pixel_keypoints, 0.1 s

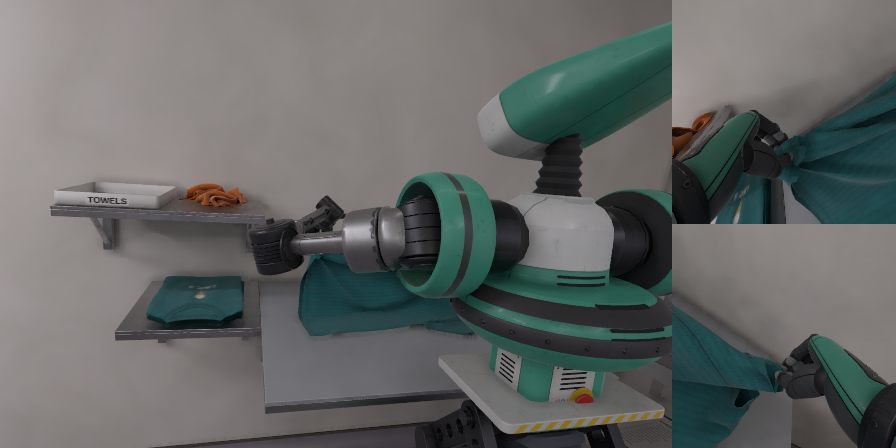R 494 98 1329, -15 86 49, -18 -51 84, 0, tips 19 47 122, 16 61 126, 3 50 124, -13 49 122, -27 51 109. L -49 72 1204, -15 85 50, 17 52 -83, 2, tips 16 -41 123, 20 -59 126, 3 -57 126, -13 -51 122, -27 -52 109. Base. Camera 1354, 9 -98 -19

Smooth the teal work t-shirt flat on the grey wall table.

R646496500t500524487i504476490m501494497l500500500 L489483500485532503484529497t504472486i499520492m501511495r500501500 B500500500
